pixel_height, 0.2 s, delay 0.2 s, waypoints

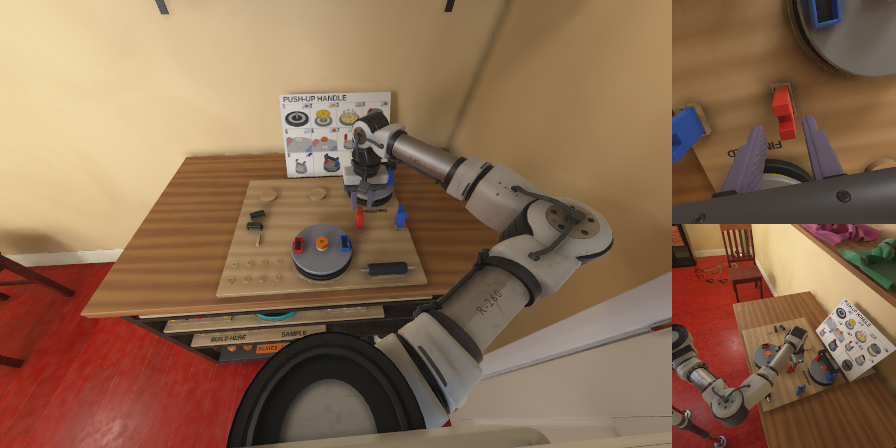R 75 457 477, 0 100 -1, -100 0 -7, 34. Base. Head -4 49. Camera 571, 0 75 66, 100 0 0

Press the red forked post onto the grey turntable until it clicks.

R359211086500500500500 B499499500
